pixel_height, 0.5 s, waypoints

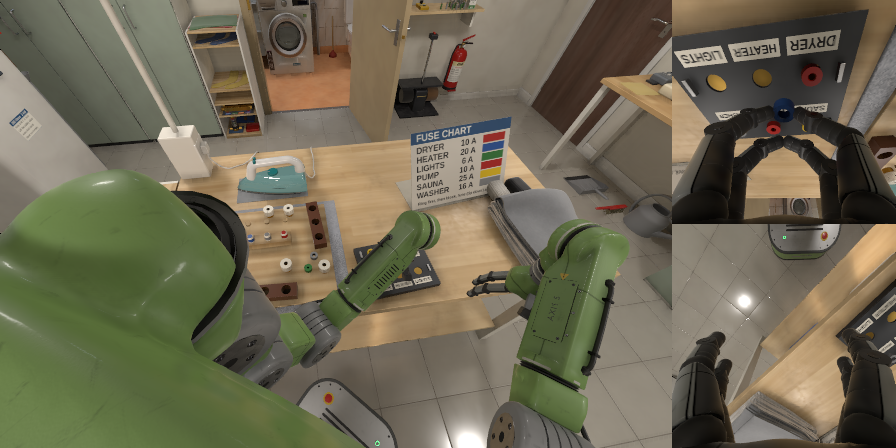R 398 610 223, 0 100 0, -80 0 60, 126, tips 18 -74 147, 18 74 147, -18 74 147, -18 -74 147. L 164 697 405, -3 95 30, -100 0 -9, 19, tips 18 17 146, 18 -18 146, -18 -6 142, -18 6 142. Base. Head 37 53. Camera 768, 0 80 60, 100 0 0

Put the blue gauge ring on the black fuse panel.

R504304158500500500500 L399265043499499499485t500489496i500515494m500505498r500495498 B500501500 E500500
